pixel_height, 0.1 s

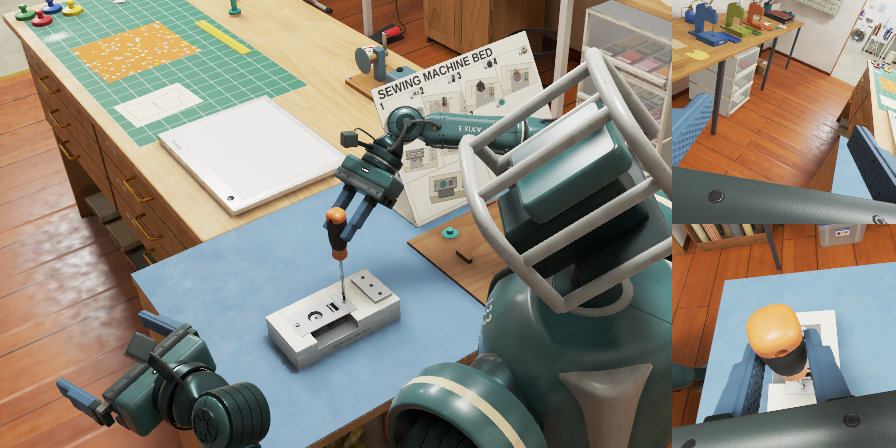R -60 868 1132, -58 61 -54, -68 1 73, 33. L -310 677 674, -76 16 63, 63 -7 78, 110. Base. Camera 1082, -5 60 80, 100 8 0

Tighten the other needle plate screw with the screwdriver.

R339230208500519499467 L109353404500500500500 B500500500
